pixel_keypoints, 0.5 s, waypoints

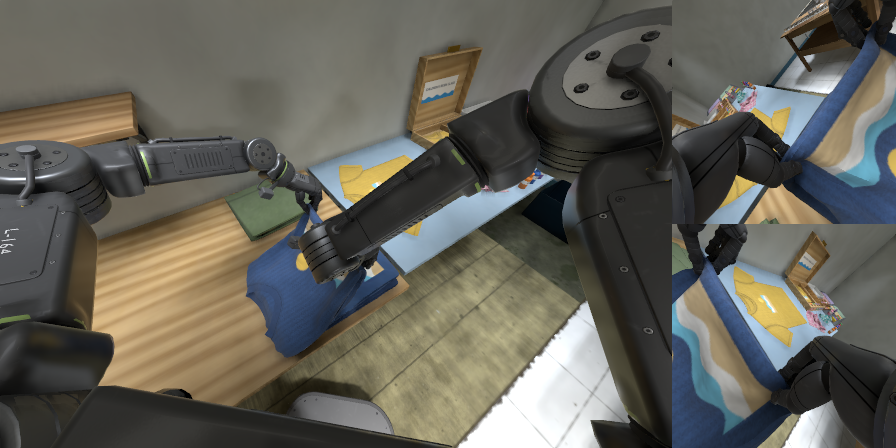R 39 83 504, 3 63 77, 57 -65 51, 2, tips 10 28 104, 18 43 106, 2 42 105, -11 40 103, -23 40 92. L -65 -41 616, 5 66 75, -98 19 -10, 1, tips 18 -29 105, 18 -44 106, 2 -41 105, -11 -38 102, -23 -40 92. Base. Head 8 48. Camera 634, 0 -67 -75

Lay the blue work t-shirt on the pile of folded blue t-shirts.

R551518737542562698545556689t506529487i497483491m502492496r501497499l500500500 L505449686503492660506491659t498472487i498520491m502507496r500500500l500500500 B500500500
